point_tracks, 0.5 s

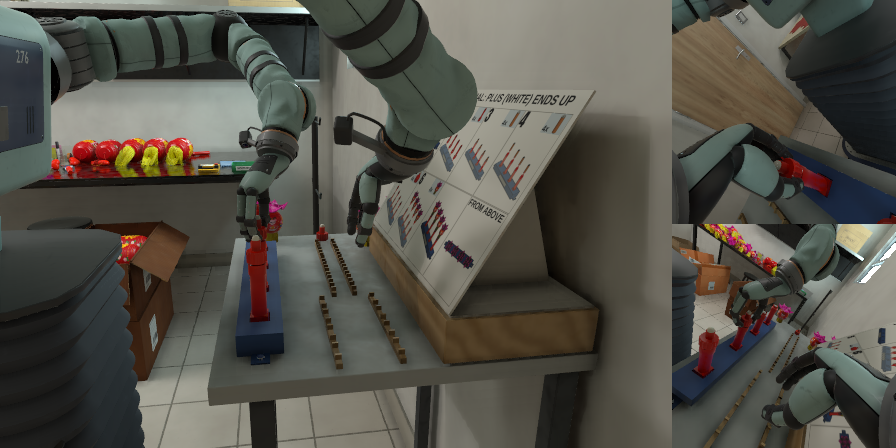R 29 10 596, -23 94 24, -11 -27 96, 30, tips 13 18 105, 18 60 105, 4 61 105. L -118 10 705, 0 96 28, 30 -27 92, 21, tips 13 -22 105, 18 -56 106, 3 -56 105. Base. Camera 1107, 0 -96 -28
0: (382.3, 137.9, 0.567)
1: (361.1, 237.2, 0.572)
2: (355.0, 225.7, 0.620)
3: (0.013, 0.018, 0.105)
4: (0.018, 0.060, 0.105)
5: (0.004, 0.061, 0.105)
10: (252.4, 149.5, 0.671)
11: (262.2, 226.1, 0.723)
12: (249.7, 233.9, 0.686)
13: (0.013, -0.022, 0.105)
14: (0.018, -0.056, 0.106)
15: (0.003, -0.056, 0.105)
base: (0.000, 0.000, 0.000)

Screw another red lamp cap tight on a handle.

0: (382.5, 138.1, 0.567)
1: (361.3, 237.4, 0.572)
2: (355.2, 225.9, 0.620)
3: (0.013, 0.017, 0.105)
5: (0.004, 0.060, 0.105)
10: (251.6, 150.0, 0.672)
11: (262.3, 228.9, 0.712)
12: (249.7, 232.0, 0.697)
13: (0.015, -0.048, 0.094)
14: (0.017, -0.039, 0.099)
15: (0.004, -0.047, 0.102)
